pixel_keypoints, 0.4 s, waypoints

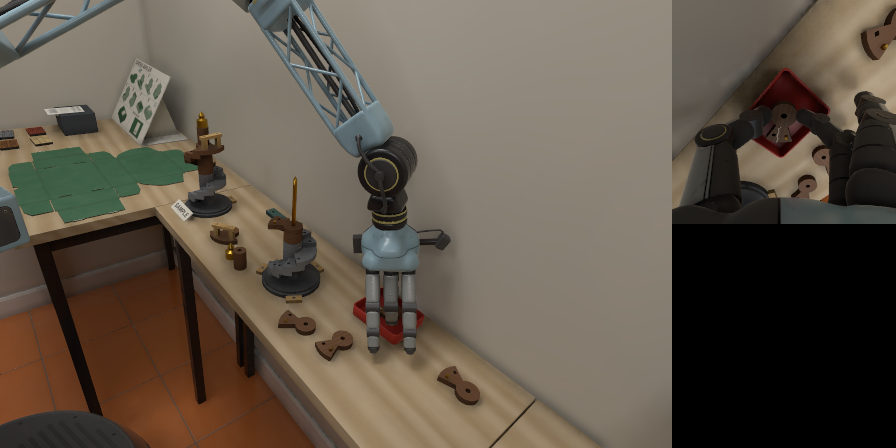R 106 156 779, 8 90 44, -12 44 -89, 32, tips 0 -29 176, 30 99 175, 0 27 178, -30 99 175. Camera 550, 9 -86 -50

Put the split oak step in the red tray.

R553538498554606501554635495t500499500i500500500m500502500r500500500
